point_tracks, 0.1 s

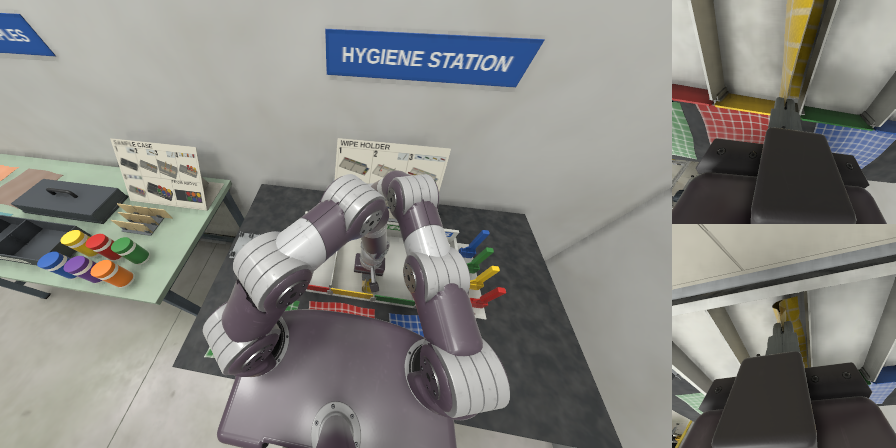R 135 26 925, 1 58 81, 99 12 -9, 3. L 108 189 809, -1 58 82, 99 13 -9, 2. Base. Camera 868, 0 -58 -82
0: (371.2, 211.3, 0.827)
1: (364.8, 229.1, 0.926)
2: (370.4, 229.7, 0.924)
10: (369.3, 260.5, 0.712)
11: (368.0, 275.7, 0.808)
12: (361.8, 274.8, 0.810)
base: (0.000, 0.000, 0.000)

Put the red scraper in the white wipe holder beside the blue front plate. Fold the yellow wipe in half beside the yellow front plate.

0: (368.1, 212.4, 0.834)
1: (361.8, 229.9, 0.933)
2: (367.8, 230.7, 0.931)
10: (365.6, 261.2, 0.720)
11: (364.4, 276.1, 0.817)
12: (359.0, 275.2, 0.819)
